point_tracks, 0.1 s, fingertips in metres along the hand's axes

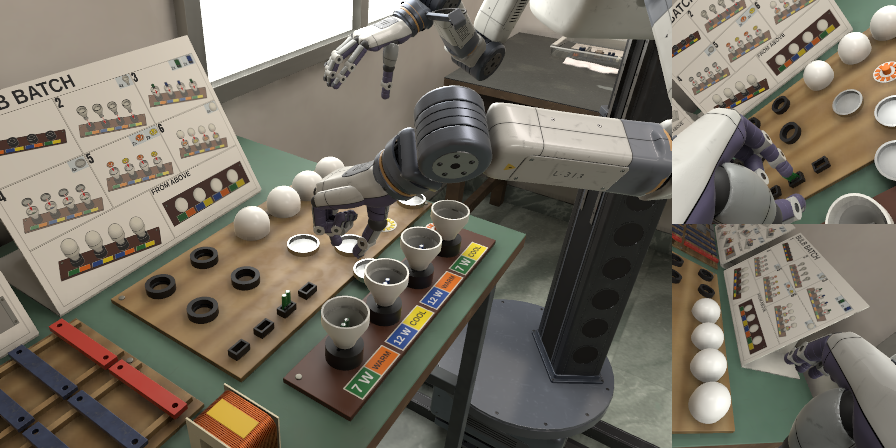R 47 -256 1066, -31 87 39, -83 -5 -55, 96, tips 15 -12 123, 21 106 124, 4 106 125, -13 107 122, -28 104 102. L 14 23 714, -9 80 59, 83 39 -40, 8, tips 15 -30 124, 16 -63 125, 6 -43 71, -10 -41 62, -22 -40 56. Base. Camera 1358, 1 -84 -55
0: (382.5, 22.2, 1.019)
1: (384.5, 92.1, 1.098)
2: (334.5, 80.5, 1.034)
3 thumb: (0.015, -0.012, 0.123)
4 index: (0.021, 0.106, 0.124)
5 middle: (0.004, 0.106, 0.125)
6 ring: (-0.013, 0.107, 0.122)
7 little: (-0.028, 0.104, 0.102)
10: (357.6, 158.3, 0.643)
11: (355.9, 245.8, 0.708)
12: (337.3, 236.8, 0.719)
13 thumb: (0.015, -0.030, 0.124)
14 index: (0.016, -0.063, 0.125)
15 middle: (0.006, -0.043, 0.071)
16 ring: (-0.010, -0.041, 0.062)
17 little: (-0.022, -0.040, 0.056)
base: (0.000, 0.000, 0.000)

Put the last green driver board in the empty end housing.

0: (382.1, 22.3, 1.019)
1: (384.2, 92.2, 1.098)
2: (334.2, 80.6, 1.034)
10: (316.5, 175.9, 0.656)
11: (319.5, 260.9, 0.721)
12: (301.4, 251.5, 0.733)
15 middle: (0.006, -0.043, 0.073)
16 ring: (-0.010, -0.041, 0.064)
17 little: (-0.022, -0.040, 0.058)
